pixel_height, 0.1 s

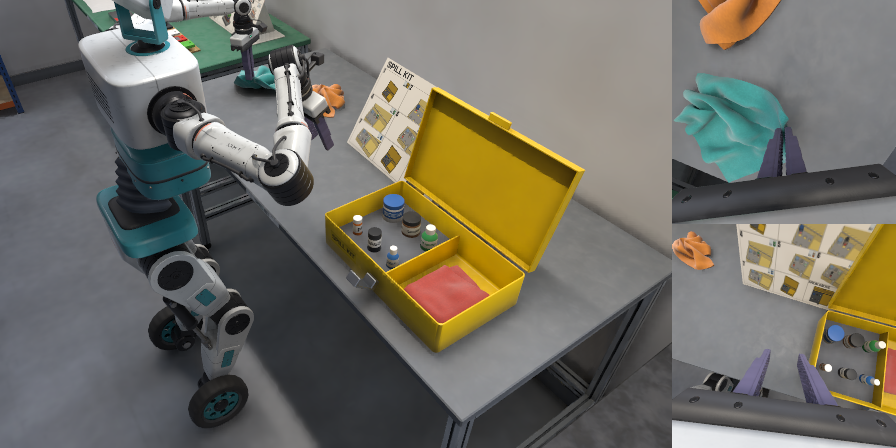R -45 741 1190, 26 92 30, 67 5 -74, 50. L -327 911 1906, 1 100 0, -36 0 -93, 6. Base. Camera 994, -1 65 76, 100 1 0

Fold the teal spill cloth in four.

R318136255505489499500 L247065124498502496501 B500500500
